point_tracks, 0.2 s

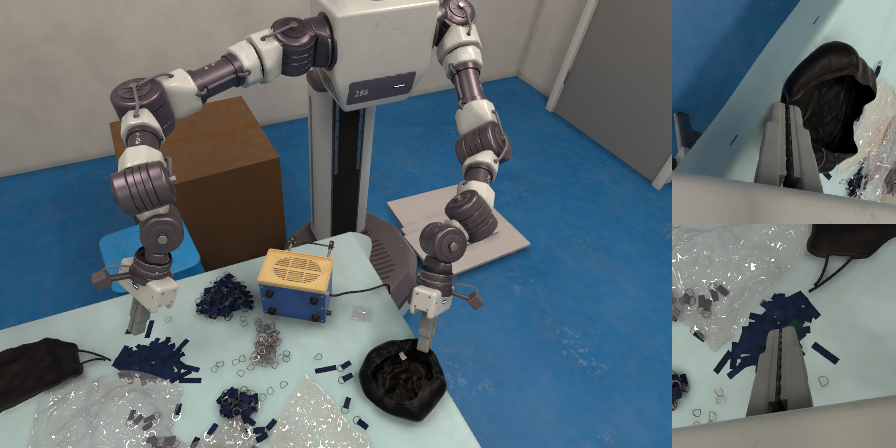R -376 206 838, -34 88 32, -78 -46 43, 1. L 174 257 894, -14 98 13, -54 3 -84, 2. Camera 818, 2 -71 -71
0: (147.4, 278.8, 0.799)
1: (137.4, 336.1, 0.833)
2: (130.9, 329.7, 0.842)
10: (432.2, 294.0, 0.879)
11: (420.0, 353.3, 0.885)
12: (424.2, 350.3, 0.904)

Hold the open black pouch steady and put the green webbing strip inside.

0: (170.7, 276.2, 0.792)
1: (164.2, 336.1, 0.824)
2: (156.0, 331.2, 0.830)
10: (432.1, 294.0, 0.879)
11: (420.1, 353.2, 0.886)
12: (423.9, 350.5, 0.903)
